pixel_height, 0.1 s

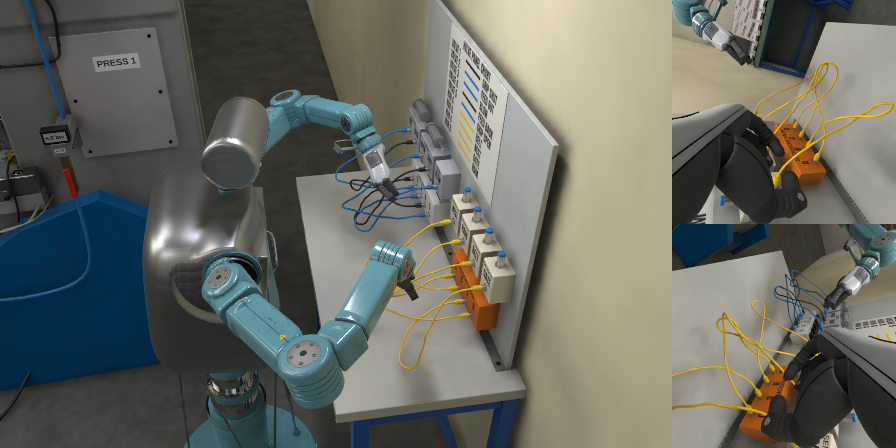R 147 985 1045, 46 88 7, -14 0 99, 12, tips 17 28 106, 18 66 107, 6 43 74. L 130 980 1395, 50 87 7, -13 0 99, 12, tips 17 -28 106, 17 -66 107, 7 -44 74. Base. Camera 1245, -1 61 79, 100 2 0

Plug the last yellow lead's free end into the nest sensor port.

R412287260500500500500t500500500i500500500m499500500 L390193265500499500499t501500500i500501500m500500500 B500500500
